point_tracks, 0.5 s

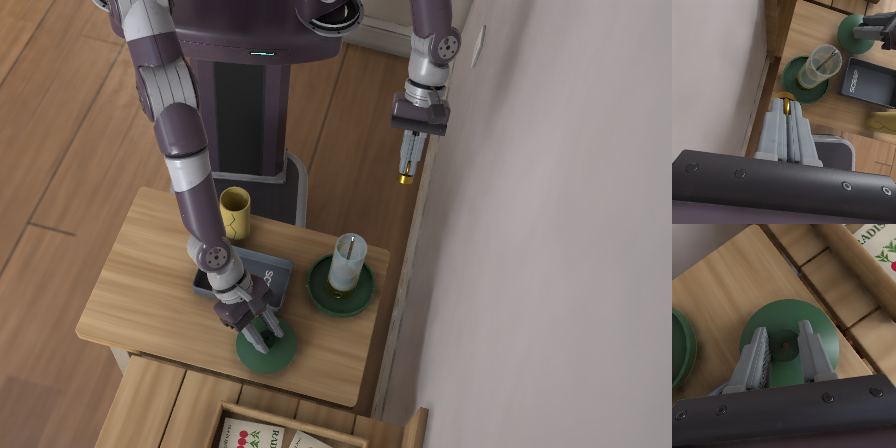R -126 213 1341, 40 75 52, -63 64 -45, 31. L 128 -104 1275, -16 87 47, -99 -17 -2, 5. Base. Camera 1338, 11 -49 -86
0: (237.0, 291.8, 1.278)
1: (276.2, 327.6, 1.352)
2: (257.9, 347.0, 1.330)
10: (421.5, 100.2, 1.218)
11: (400.2, 163.2, 1.275)
12: (414.1, 165.6, 1.275)
base: (0.000, 0.000, 0.000)

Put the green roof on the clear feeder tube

0: (254.1, 253.8, 1.194)
1: (294.4, 292.4, 1.269)
2: (281.9, 309.1, 1.251)
10: (421.6, 99.8, 1.218)
11: (401.6, 163.1, 1.275)
12: (412.8, 165.0, 1.275)
